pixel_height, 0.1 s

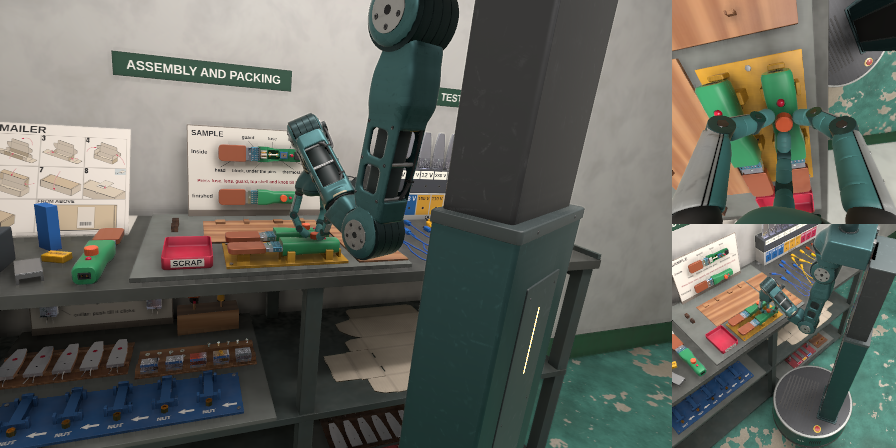R -29 277 912, 2 100 0, -37 1 -93, 25, tips 0 -22 152, 18 11 152, -17 10 152. Base. Camera 357, 2 27 96, 100 -8 0

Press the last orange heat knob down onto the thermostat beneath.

R314230083500500500503t500499500i501501500m498501500 B500500500
